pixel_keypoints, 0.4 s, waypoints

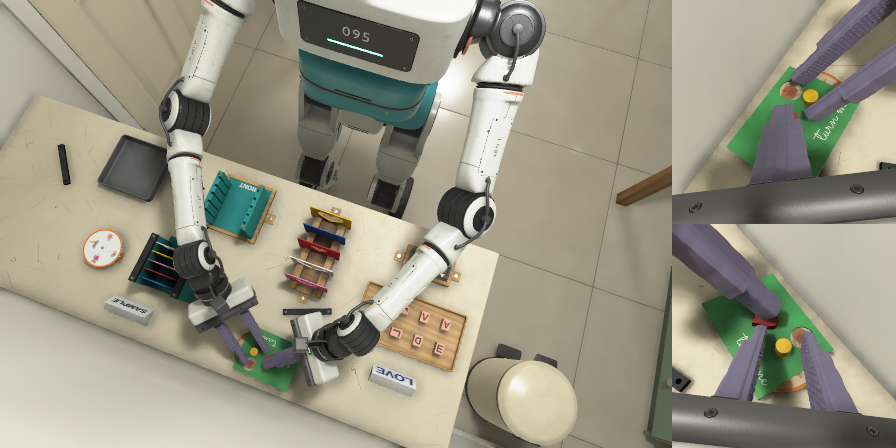R -180 277 917, 33 81 48, -89 44 -13, 38. L -141 298 905, -70 39 60, -30 -92 26, 0. Base. Camera 1789, 0 -27 -96

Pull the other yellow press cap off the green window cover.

R392631503421686501413692506 L474685534439694537441706538
